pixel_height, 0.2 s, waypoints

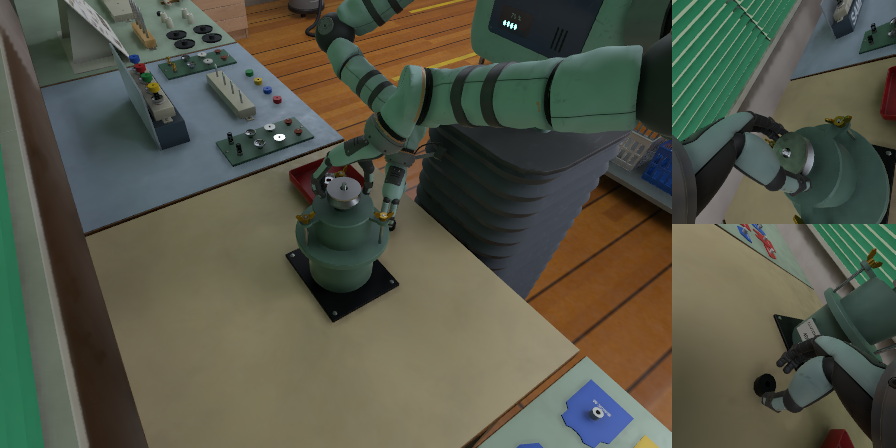R 132 647 642, 0 100 0, -40 0 -92, 38, tips 13 14 105, 20 64 105, 5 65 105. L 23 460 515, 0 100 0, 100 0 4, 61, tips 13 -4 105, 20 -78 106, 5 -78 105. Base. Camera 686, 1 73 69, 100 -2 0

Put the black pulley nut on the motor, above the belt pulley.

R390213041500500500499t500500500i500499500m500499500 L344188227500500500510t500506500i500497500m500497500 B500500500
